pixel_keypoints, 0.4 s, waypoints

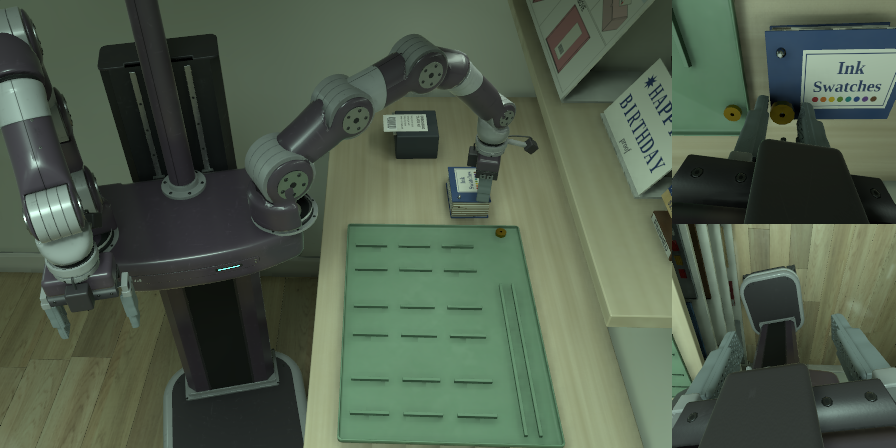R -360 149 1041, 3 73 69, -98 14 -12, 94. L 345 -77 1595, 3 73 68, 24 -67 71, 32. Base. Camera 1122, -3 -73 -69

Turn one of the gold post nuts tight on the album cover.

R242564500302635500226653500 L652388500647443496646457504 B500500500
